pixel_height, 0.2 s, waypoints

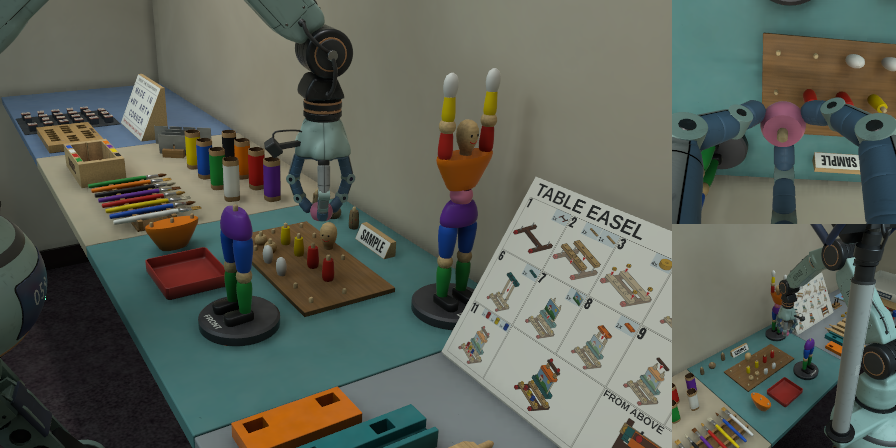R -15 415 1029, 0 100 0, -8 0 100, 32, tips 0 -25 146, 21 12 146, -20 12 146. Base. Camera 593, 1 40 92, 100 -2 0

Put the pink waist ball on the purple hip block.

R296184223500500501485t500503499i496498499m503498498 B500500500
